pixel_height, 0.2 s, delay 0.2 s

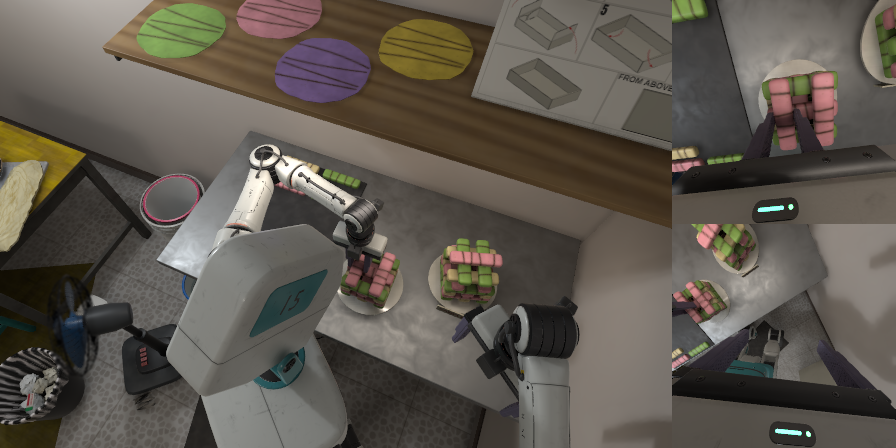R 234 764 141, 0 100 0, 45 0 -89, 128. L 30 1054 483, 0 100 -1, 92 0 -40, 36. Base. Camera 1175, -3 86 50, 100 3 0

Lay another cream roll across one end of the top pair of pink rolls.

L353250160500504500500 B500500500
